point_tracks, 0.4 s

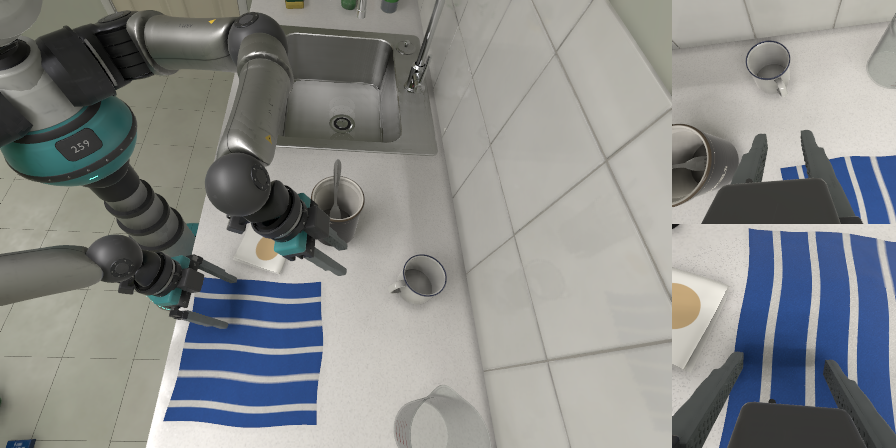R -219 152 656, 44 45 78, -4 88 -48, 80. L 5 54 538, 49 43 76, -5 88 -47, 33. Camera 698, 7 -47 -88
0: (175.0, 280.9, 0.563)
1: (229.5, 275.8, 0.680)
2: (219.1, 325.7, 0.632)
10: (295.0, 225.2, 0.447)
11: (337.6, 271.7, 0.526)
12: (339.0, 241.5, 0.551)

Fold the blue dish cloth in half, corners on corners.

0: (147.7, 288.7, 0.507)
1: (205.2, 289.3, 0.623)
2: (195.7, 329.2, 0.588)
10: (281.1, 249.8, 0.458)
11: (324.9, 291.8, 0.536)
12: (326.8, 261.2, 0.561)
